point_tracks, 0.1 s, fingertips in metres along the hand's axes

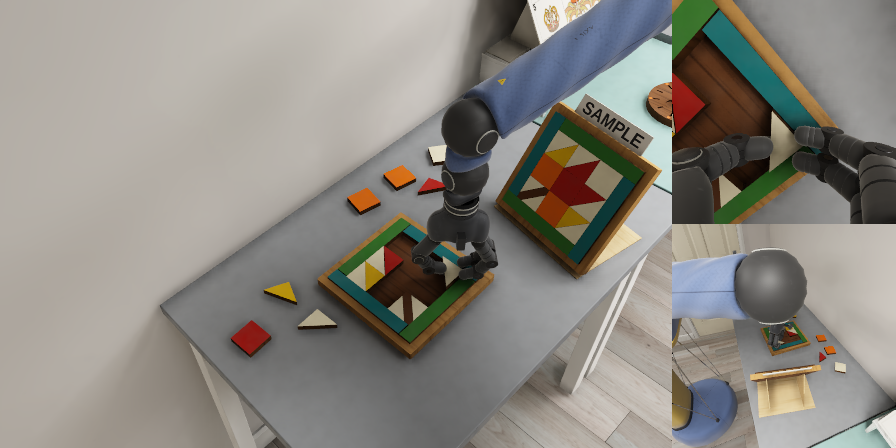R 226 91 1263, 5 67 74, 100 -2 -5, 21, tips 0 -23 159, 15 20 160, -15 20 160. Base. Camera 1045, -6 -67 -74
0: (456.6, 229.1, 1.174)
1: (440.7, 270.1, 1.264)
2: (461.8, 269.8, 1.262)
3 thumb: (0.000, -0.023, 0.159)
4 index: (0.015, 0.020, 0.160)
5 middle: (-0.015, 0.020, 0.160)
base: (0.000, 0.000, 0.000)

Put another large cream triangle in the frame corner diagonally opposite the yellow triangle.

0: (456.5, 231.1, 1.177)
1: (444.4, 271.8, 1.267)
2: (457.9, 271.6, 1.265)
3 thumb: (0.000, -0.019, 0.158)
4 index: (0.015, 0.017, 0.159)
5 middle: (-0.015, 0.017, 0.159)
